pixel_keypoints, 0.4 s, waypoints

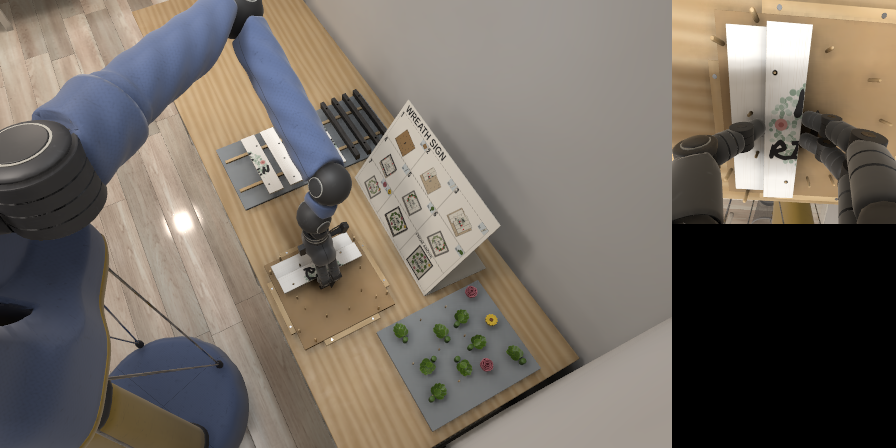R -40 112 1265, 3 49 87, 47 77 -44, 43, tips 0 -35 176, 15 31 178, -15 31 178. Base. Camera 1187, -2 -50 -87

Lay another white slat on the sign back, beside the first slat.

R481531500478545502490577499t500499500i500501500m500501500
